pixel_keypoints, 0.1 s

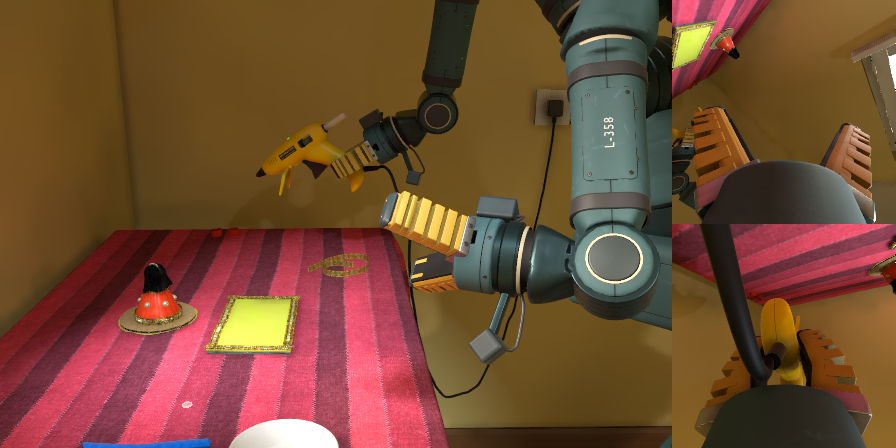R 13 -107 1235, -83 46 32, -20 28 -94, 28. L 62 19 665, -91 -12 41, -30 -50 -81, 87. Camera 423, -1 -96 -28

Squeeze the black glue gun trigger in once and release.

R563383530513425530509429550 L686553500
